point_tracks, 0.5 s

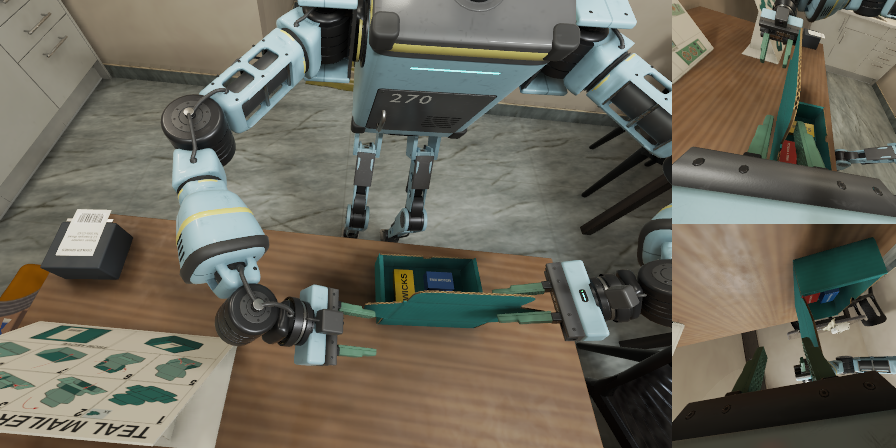R 52 183 516, 84 28 47, 3 -88 47, 50. L 278 136 509, -89 20 42, 3 -88 48, 30. Base. Camera 1497, 4 -48 -87
0: (302.7, 322.3, 0.460)
1: (366.2, 354.0, 0.499)
2: (365.6, 310.4, 0.532)
10: (591.2, 297.9, 0.458)
11: (498.5, 289.9, 0.521)
12: (505.3, 320.0, 0.497)
base: (0.000, 0.000, 0.000)

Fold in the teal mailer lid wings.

0: (302.9, 322.1, 0.460)
1: (366.4, 353.8, 0.499)
2: (365.8, 310.3, 0.532)
10: (591.2, 297.7, 0.459)
11: (500.6, 298.6, 0.514)
12: (503.3, 310.6, 0.504)
